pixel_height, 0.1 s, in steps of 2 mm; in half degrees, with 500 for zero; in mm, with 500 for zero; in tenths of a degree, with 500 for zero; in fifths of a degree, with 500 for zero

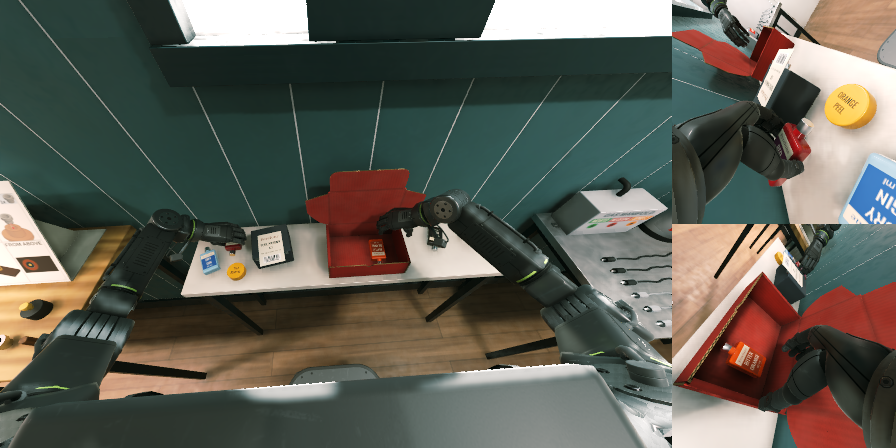R 178 562 384, 8 97 23, -98 4 19, 70, tips 13 -2 105, 18 80 106, 3 81 106, -10 81 103, -24 82 89. L -341 634 391, 4 96 29, -99 7 -10, 44, tips 14 -12 104, 18 -69 105, 3 -69 105, -10 -69 102, -24 -65 92. Base. Head -4 53. Camera 1491, 0 80 60, 100 0 0

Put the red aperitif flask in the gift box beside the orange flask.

R407230467500533503501t500500500i500500500m500501500r500501500l500500500 L228240456500500499485t500470492i500517497m500511498r500504500l500500500 B500500500 E500499
